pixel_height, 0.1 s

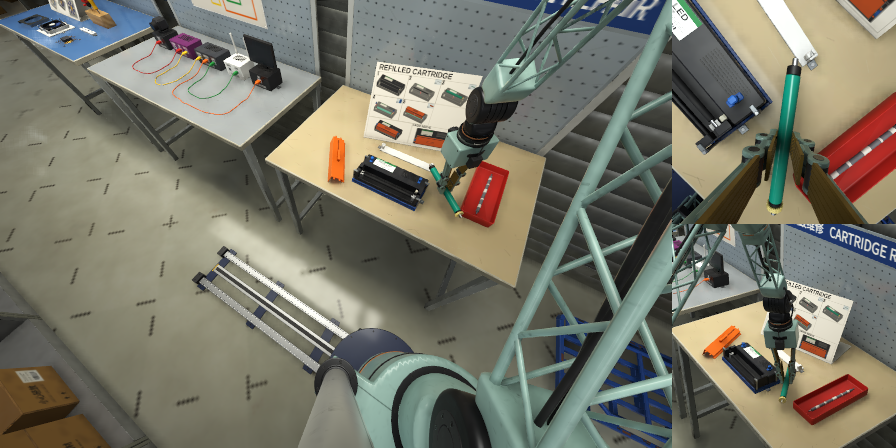R 422 683 538, 11 99 2, 97 -11 23, 23. Camera 759, 0 88 48, 100 0 0

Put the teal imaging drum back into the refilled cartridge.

R445178116499492500477
